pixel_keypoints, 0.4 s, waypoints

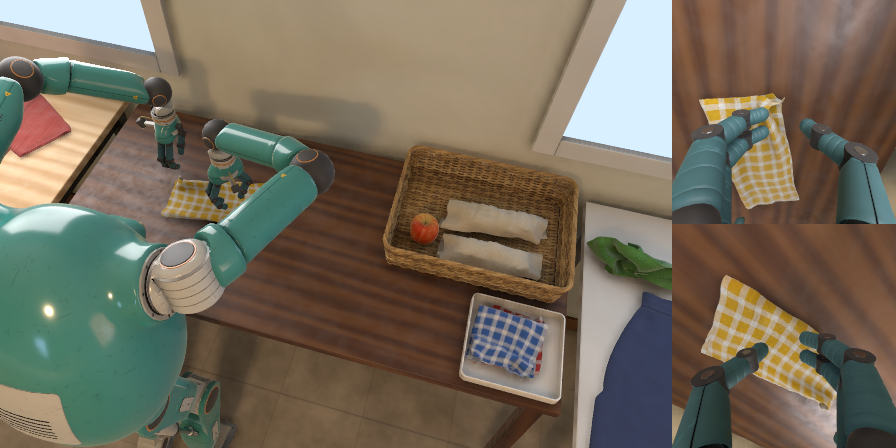R -275 -68 1523, -1 58 81, -87 40 -30, 34, tips 0 -26 145, 12 25 147, -12 25 147. L -440 -185 1600, -2 58 81, 26 -78 57, 34, tips 0 26 145, 12 -25 146, -12 -25 147. Base. Camera 2050, 2 -58 -81

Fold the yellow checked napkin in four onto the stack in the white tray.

R372423493391464492368472496t500500500i500500500m500500500 L333355498348395495335408501t500500500i500500500m500500500 B500500500
